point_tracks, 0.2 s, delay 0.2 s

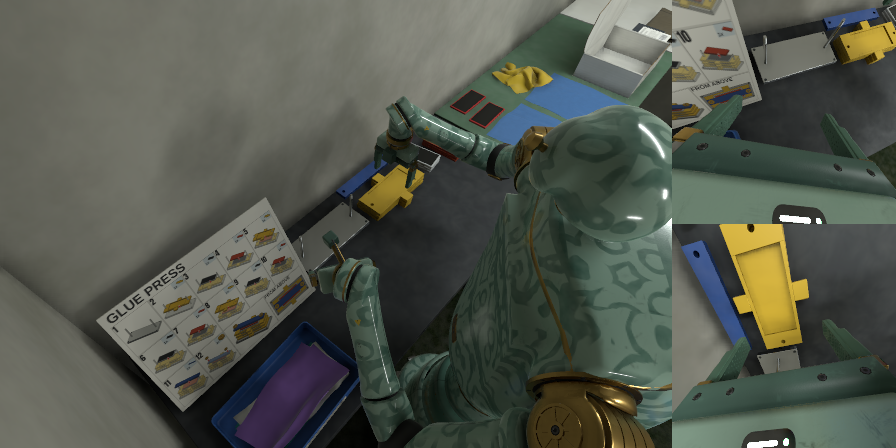R 165 -145 1189, -1 60 80, 74 54 -40, 102. L 5 104 936, -15 -1 99, 97 -22 15, 110. Base. Camera 992, 0 -60 -80
0: (397.3, 141.2, 1.093)
1: (375.5, 162.6, 1.214)
2: (409.0, 183.5, 1.165)
10: (346.8, 275.7, 0.818)
11: (364.6, 262.0, 0.946)
12: (309.5, 275.3, 0.927)
base: (0.000, 0.000, 0.000)

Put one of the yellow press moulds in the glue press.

0: (403.7, 137.5, 1.143)
1: (381.9, 157.9, 1.264)
2: (415.0, 178.3, 1.215)
10: (346.9, 275.7, 0.818)
11: (364.6, 262.0, 0.946)
12: (309.6, 275.3, 0.927)
